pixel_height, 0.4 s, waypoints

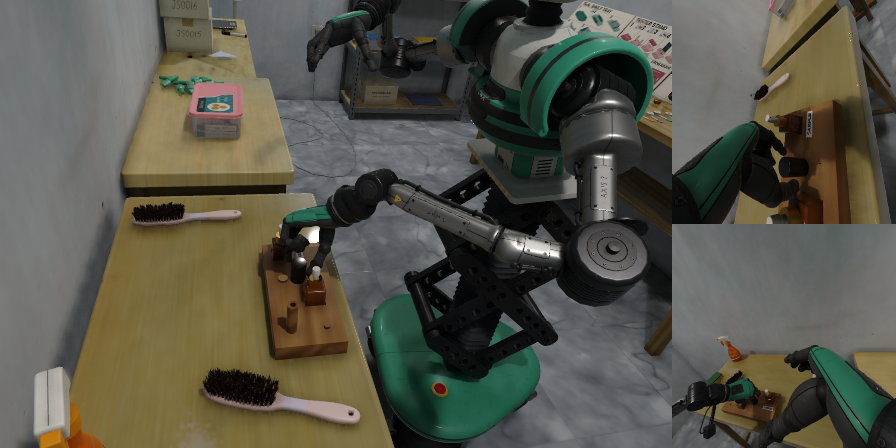R 41 255 941, 10 62 -78, -98 -6 -17, 96, tips 15 -12 123, 21 106 124, 4 106 125, -13 107 122, -28 104 102. L -14 546 662, -22 94 -27, 77 0 -64, 24, tips 15 -19 124, 15 -74 125, 7 -43 74, -10 -40 66, -21 -39 60. Camera 614, 6 56 82, 100 -10 0

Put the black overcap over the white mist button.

R343062359 L298262066500500500492t500494500i500504500m500500500r500500499l500500500
